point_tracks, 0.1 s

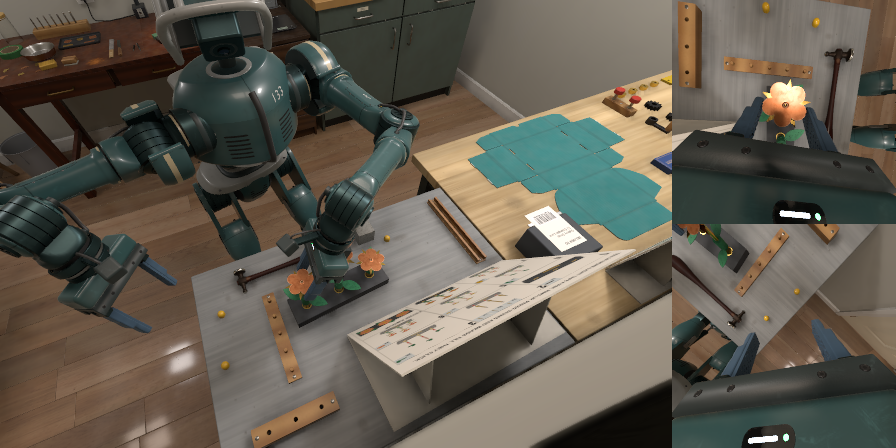R -303 132 541, 37 62 69, -20 78 -59, 74. L -57 109 627, -37 66 65, -28 -75 60, 56. Base. Camera 694, -2 -61 -79
0: (90.3, 263.6, 0.457)
1: (168.5, 276.8, 0.569)
2: (138.7, 328.9, 0.513)
10: (327.8, 240.3, 0.550)
11: (301.5, 263.1, 0.650)
12: (310.5, 296.4, 0.605)
base: (0.000, 0.000, 0.000)

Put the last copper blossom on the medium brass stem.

0: (90.3, 263.6, 0.457)
1: (168.5, 276.8, 0.569)
2: (138.8, 328.9, 0.513)
10: (327.8, 241.7, 0.553)
11: (300.9, 260.8, 0.658)
12: (311.7, 301.1, 0.603)
